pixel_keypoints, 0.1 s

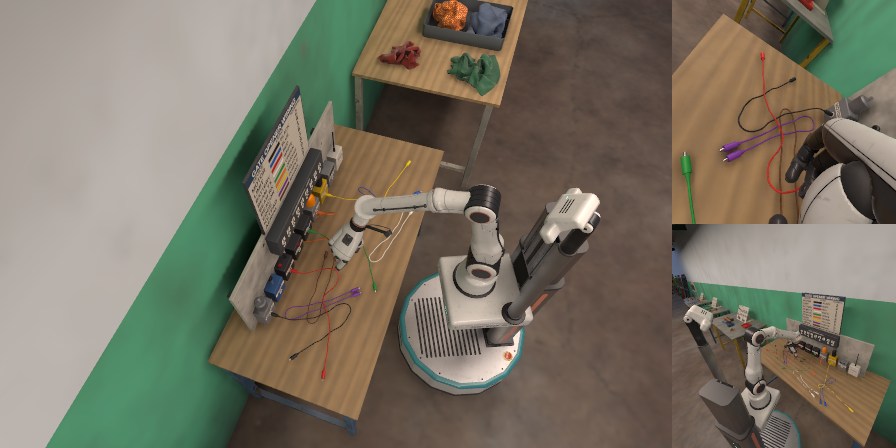R 57 134 1877, 7 33 94, -65 73 -21, 26, tips 23 33 155, 24 99 156, 9 62 105, -14 57 94, -30 55 85. Base. Camera 1819, -5 -50 -87

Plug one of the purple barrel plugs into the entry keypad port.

R512546495516551495512562496t500500500m500500500r500500500l501500500 B500500500
